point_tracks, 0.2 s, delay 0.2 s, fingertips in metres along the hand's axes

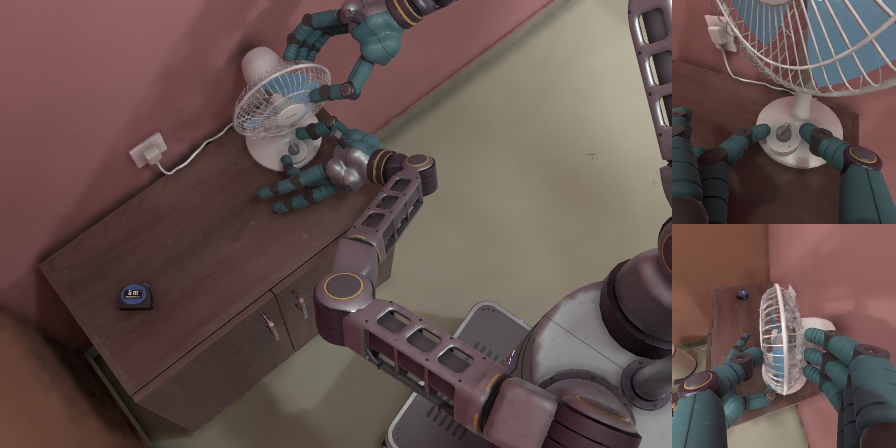R -54 -330 1758, -77 45 46, -37 -89 25, 70, tips 0 -51 231, 37 46 234, 0 47 234, -37 47 235. L -95 -185 1971, -80 -23 55, 44 -85 29, 49, tips 0 42 232, 37 -153 216, 0 -36 235, -37 -150 218. Camera 1840, -2 -34 -94
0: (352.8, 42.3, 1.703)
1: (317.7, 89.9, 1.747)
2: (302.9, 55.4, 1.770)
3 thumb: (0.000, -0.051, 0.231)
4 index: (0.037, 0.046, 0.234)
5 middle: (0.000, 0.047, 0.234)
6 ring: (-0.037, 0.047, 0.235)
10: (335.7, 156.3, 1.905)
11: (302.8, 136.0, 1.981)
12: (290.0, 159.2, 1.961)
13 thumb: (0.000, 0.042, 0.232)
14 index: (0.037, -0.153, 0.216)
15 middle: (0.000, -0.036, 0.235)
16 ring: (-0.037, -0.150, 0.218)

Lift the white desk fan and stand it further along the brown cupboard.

0: (353.4, 42.2, 1.704)
1: (316.8, 86.8, 1.749)
2: (304.6, 57.9, 1.768)
3 thumb: (0.000, -0.035, 0.228)
4 index: (0.037, 0.039, 0.233)
5 middle: (0.000, 0.039, 0.233)
6 ring: (-0.037, 0.039, 0.233)
10: (335.1, 157.6, 1.903)
11: (302.8, 136.0, 1.978)
12: (289.6, 158.2, 1.960)
13 thumb: (0.000, 0.039, 0.232)
14 index: (0.037, -0.164, 0.206)
15 middle: (0.000, -0.037, 0.235)
16 ring: (-0.037, -0.163, 0.208)
